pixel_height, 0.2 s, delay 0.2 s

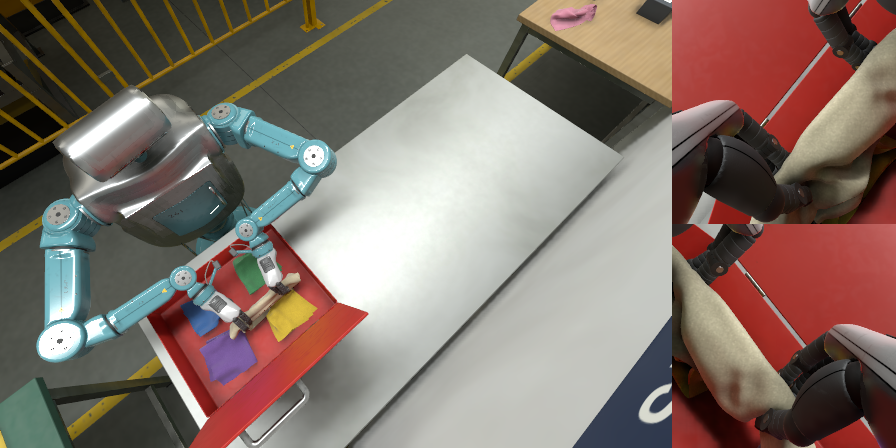R -314 974 93, 27 91 -32, 75 -41 -52, 13, tips 18 28 125, 22 58 125, 4 55 126. L -204 972 187, 27 91 -32, -40 41 82, 2, tips 18 -29 125, 22 -49 125, 5 -43 124. Base. Camera 1039, -4 92 39, 100 4 0

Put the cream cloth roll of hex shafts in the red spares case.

R243318050501500501487t500522493i499488495m501492496 L281287052501500501498t499479494i497515493m500502499 B500500500
